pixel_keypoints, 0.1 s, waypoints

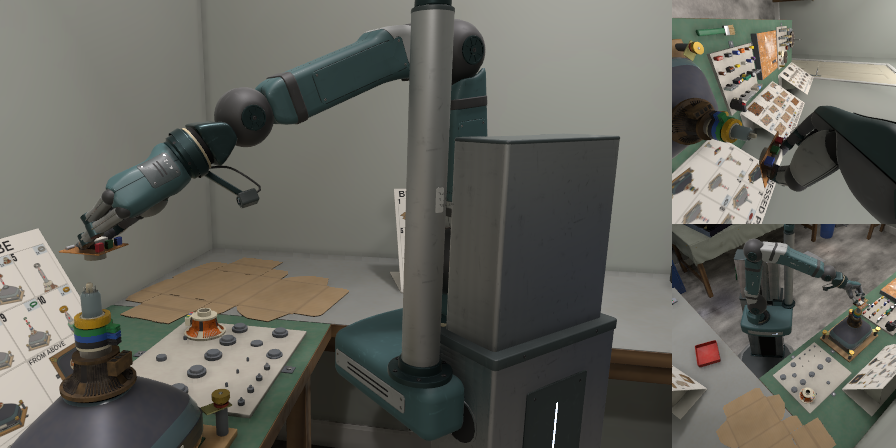R -293 17 645, -73 59 33, -28 18 -94, 10, tips 14 29 124, 15 63 125, 7 45 62. Base. Camera 473, 0 -98 -21

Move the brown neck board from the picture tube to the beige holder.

R335452634289526627279530646t503521493i503480493m500500501 B500500500
